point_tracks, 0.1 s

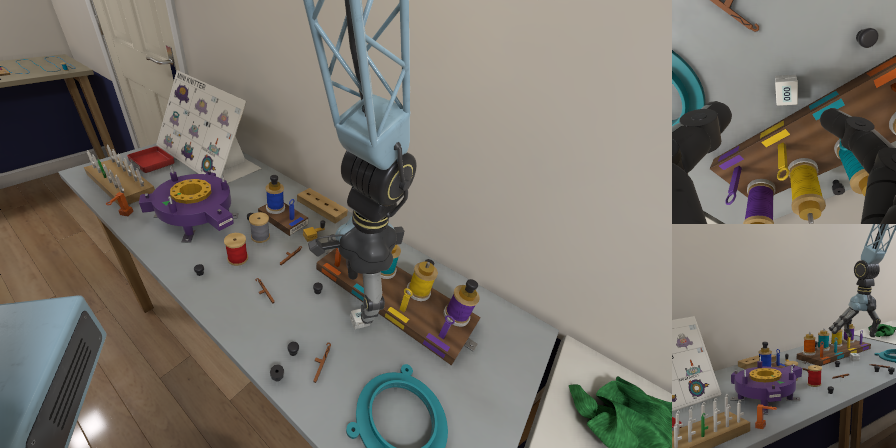R 47 128 660, -5 75 66, -22 -66 72, 80, tips 0 -60 176, 30 124 157, 0 44 178, -30 121 160. Base. Camera 645, 8 -77 -63
0: (365.0, 245.0, 0.580)
1: (365.5, 308.0, 0.624)
2: (351.8, 268.0, 0.696)
3: (0.000, -0.060, 0.176)
4: (0.030, 0.124, 0.157)
5: (0.000, 0.044, 0.178)
6: (-0.030, 0.121, 0.160)
base: (0.000, 0.000, 0.000)

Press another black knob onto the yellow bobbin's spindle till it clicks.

0: (346.6, 257.6, 0.571)
1: (347.2, 315.9, 0.623)
2: (334.5, 282.3, 0.679)
3: (0.000, -0.050, 0.176)
5: (0.000, 0.032, 0.178)
6: (-0.030, 0.125, 0.156)
